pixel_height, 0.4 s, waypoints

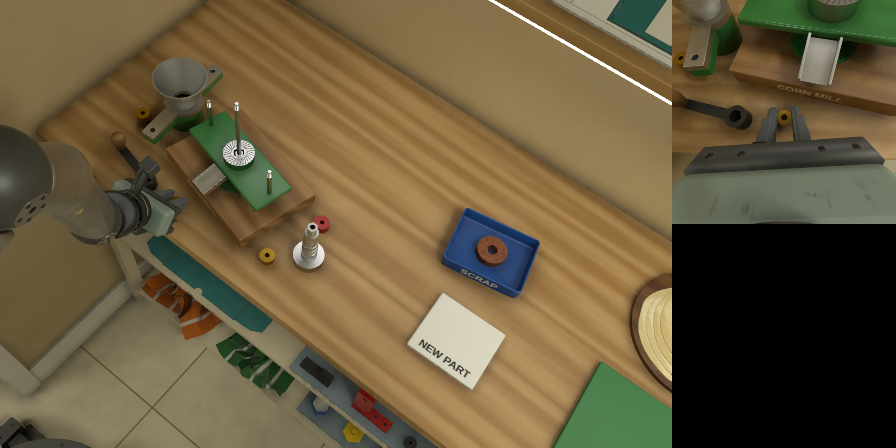R -192 1035 615, 37 71 60, 85 0 -53, 19. Base. Camera 1052, 8 87 49, 100 -10 0

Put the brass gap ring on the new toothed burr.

R171185063500500500481 B500500500
